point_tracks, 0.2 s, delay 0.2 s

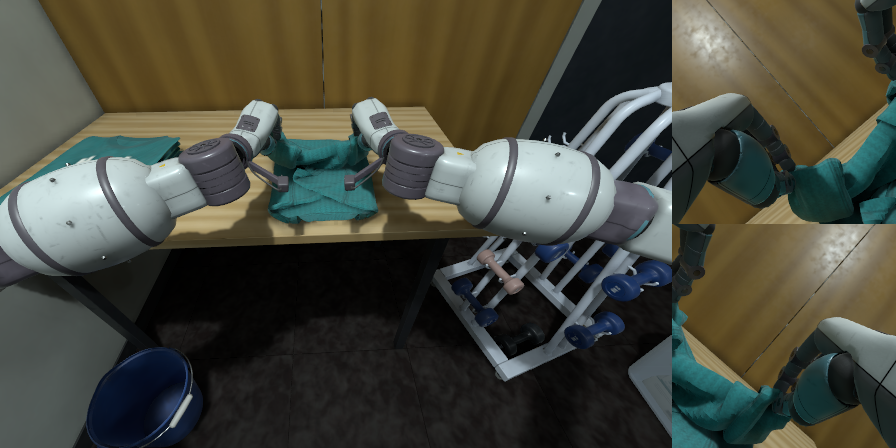R 63 -207 650, -4 -4 100, -24 -97 -4, 0, tips 22 52 153, 30 73 154, 6 65 156. L -150 -200 642, -3 -4 100, -17 99 3, 0, tips 22 -51 152, 30 -70 155, 6 -67 153. Base. Head -3 44. Camera 431, 0 -72 -70
0: (369.9, 118.9, 0.530)
1: (362.6, 140.4, 0.651)
2: (360.6, 132.2, 0.650)
3: (0.022, 0.052, 0.153)
4: (0.030, 0.073, 0.154)
5: (0.006, 0.065, 0.156)
10: (258.0, 121.1, 0.522)
11: (270.4, 142.5, 0.642)
12: (271.8, 134.0, 0.642)
13: (0.022, -0.051, 0.152)
14: (0.030, -0.070, 0.155)
15: (0.006, -0.067, 0.153)
base: (0.000, 0.000, 0.000)
head: (-0.052, 0.769)

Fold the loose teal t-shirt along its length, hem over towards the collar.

0: (369.9, 119.5, 0.529)
1: (362.6, 140.9, 0.649)
2: (360.6, 132.7, 0.649)
3: (0.023, 0.066, 0.148)
4: (0.030, 0.065, 0.151)
5: (0.006, 0.058, 0.152)
10: (258.0, 122.7, 0.522)
11: (270.4, 143.6, 0.642)
12: (271.8, 135.1, 0.642)
13: (0.022, -0.059, 0.149)
14: (0.029, -0.062, 0.152)
